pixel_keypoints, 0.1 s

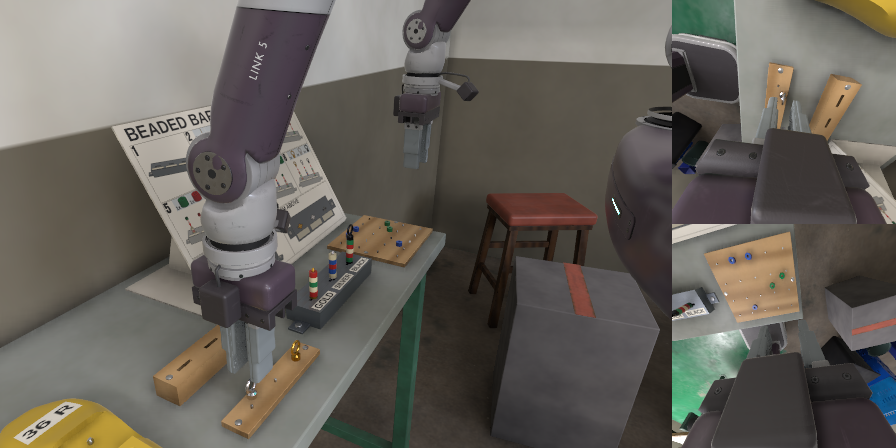R 152 -125 859, -1 92 40, 46 -35 81, 40. L -94 149 490, -2 91 41, -89 -20 42, 20. Base. Camera 389, 1 -92 -40

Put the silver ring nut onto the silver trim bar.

R584304500 L406563500 B500500500
